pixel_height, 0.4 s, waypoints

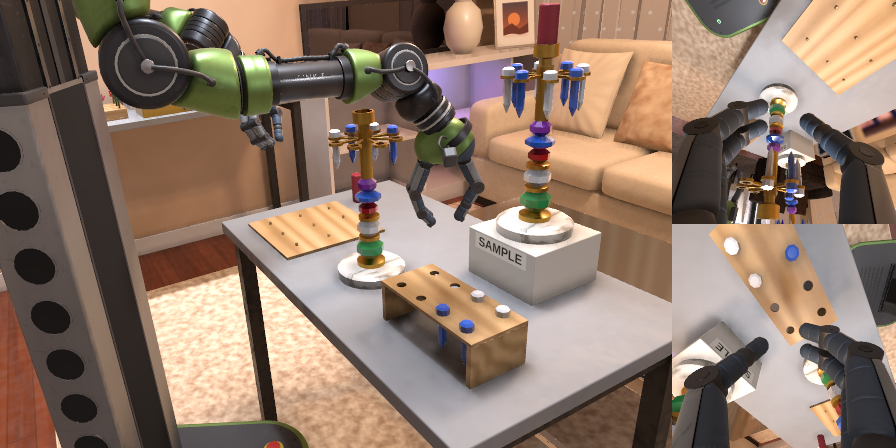R 150 338 824, 1 100 0, -100 1 -2, 31, tips 0 -24 145, 12 23 147, -12 23 147. L -152 269 1127, 31 94 -14, 43 0 90, 31, tips 0 25 145, 12 -24 147, -12 -24 147. Base. Camera 538, -3 39 92, 100 7 0

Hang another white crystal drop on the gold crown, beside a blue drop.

R479264132500505499499t500500500i500500500m500500500 L271137269500500500499t500499500i500500500m500500500
